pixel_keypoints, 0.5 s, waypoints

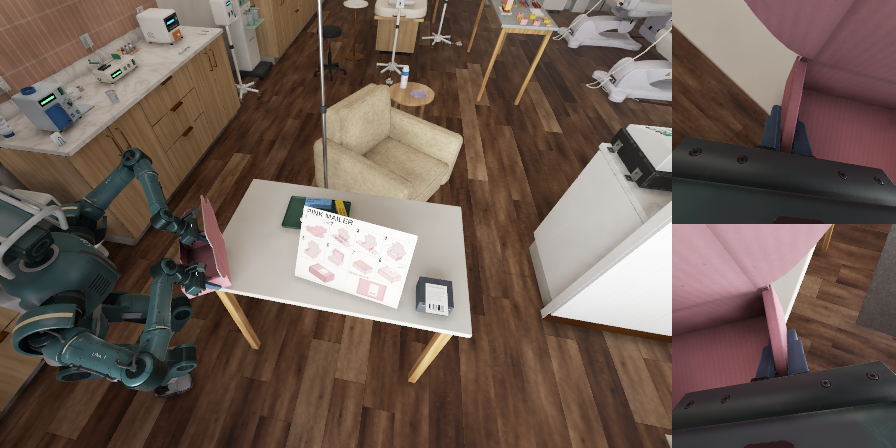R -442 227 1131, 52 39 76, 35 71 -61, 9. L -526 63 1269, 52 39 76, 35 72 -60, 9. Base. Camera 1929, 0 -64 -76

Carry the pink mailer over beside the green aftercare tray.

R353577500381586497382592503 L348505500374523503374518497 B551578436
